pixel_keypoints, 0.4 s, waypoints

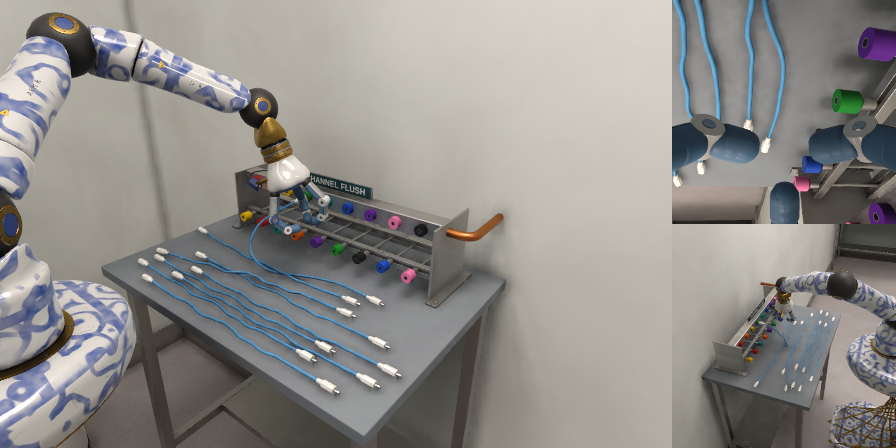R -56 5 936, 36 90 26, 81 -44 38, 32, tips 0 -24 133, 21 12 132, -21 12 132. Base. Camera 511, 0 -91 -41

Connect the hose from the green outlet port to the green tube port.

R474446472475538484503527464t500499500i501500500m500500500 B500500500
